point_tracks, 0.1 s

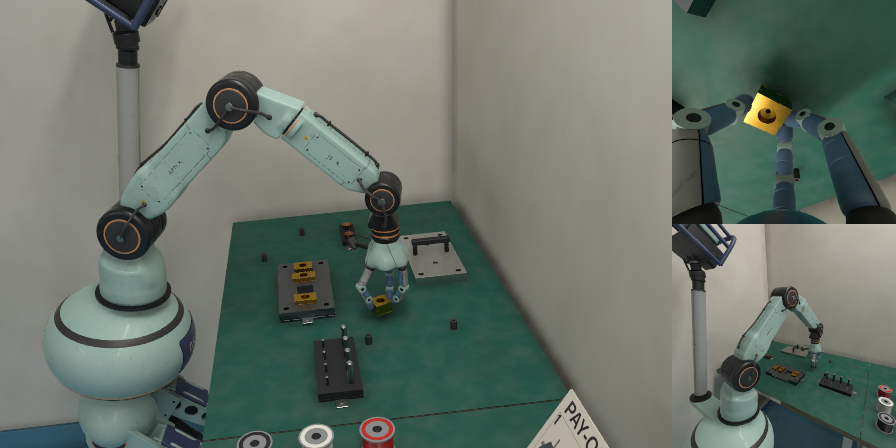R 116 163 1466, 8 90 43, 92 -23 31, 23, tips 0 -44 147, 6 4 146, -5 4 146. Base. Camera 817, -7 -90 -42
0: (385.5, 249.1, 1.415)
1: (379.1, 299.9, 1.460)
2: (396.6, 294.8, 1.473)
3: (0.000, -0.044, 0.147)
4: (0.006, 0.004, 0.146)
5: (-0.005, 0.004, 0.146)
base: (0.000, 0.000, 0.000)

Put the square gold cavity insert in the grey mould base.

0: (374.4, 240.3, 1.420)
1: (370.8, 290.2, 1.467)
2: (382.6, 287.3, 1.474)
3: (0.000, -0.026, 0.143)
4: (-0.009, -0.007, 0.135)
5: (0.010, -0.007, 0.134)
